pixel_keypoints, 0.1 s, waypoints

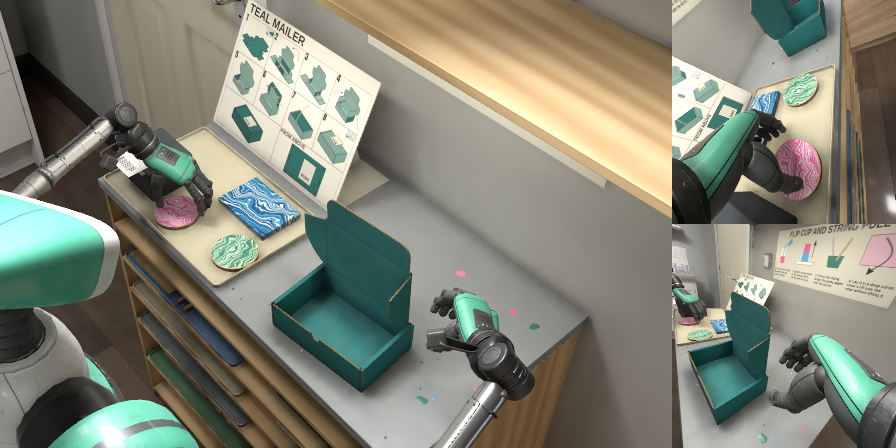R 159 162 1388, -42 30 85, 23 -88 42, 44, tips 15 17 124, 21 76 125, 4 76 125, -12 76 121, -28 78 109. L -316 -37 1781, 2 72 70, -97 -15 17, 75, tips 15 -2 125, 21 -92 126, 4 -92 125, -13 -92 121, -27 -92 108. Base. Camera 2083, 1 -71 -70

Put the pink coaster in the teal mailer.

R642627501595681500603621501t500500500m500500500l500500500 L337404500319465501371477499t500511500i500489500m500490501r500492501l500495498 B500500500
